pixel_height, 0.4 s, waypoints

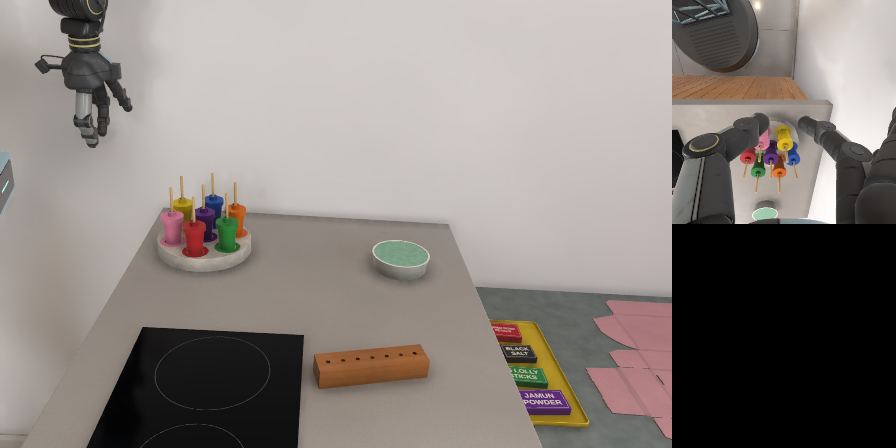R -487 420 1275, 0 100 9, 0 -9 100, 35, tips 0 -30 176, 30 125 157, 0 28 178, -30 125 157. Camera 687, 3 43 90, 100 -7 0

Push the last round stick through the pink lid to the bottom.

done
